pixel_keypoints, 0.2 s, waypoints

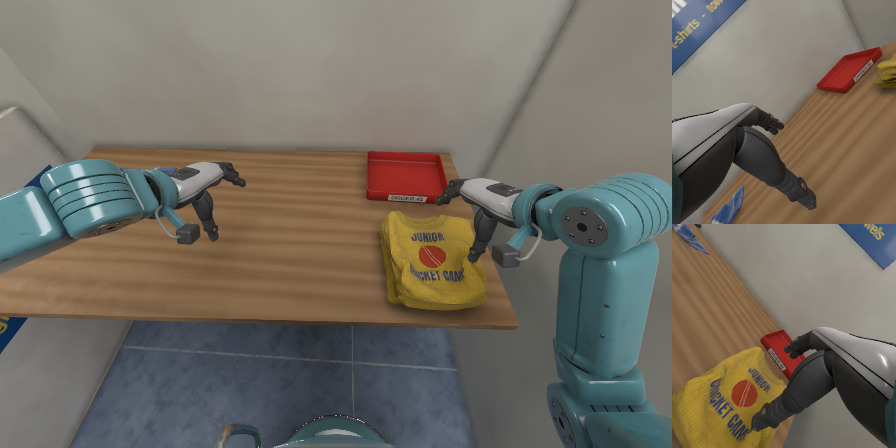R 214 5 476, -5 50 86, -26 -84 48, 96, tips 16 -11 123, 21 106 124, 5 107 125. L -206 -32 508, 8 43 90, -25 88 -40, 96, tips 15 12 123, 21 -106 124, 5 -107 125. Base. Head 0 50. Camera 580, 0 -64 -77

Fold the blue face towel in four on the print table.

R656438500636547500605462500t499499500i500500501m500500500 L354416500377513504402438498t500500500i500500500m500500500 B506515500 E500499
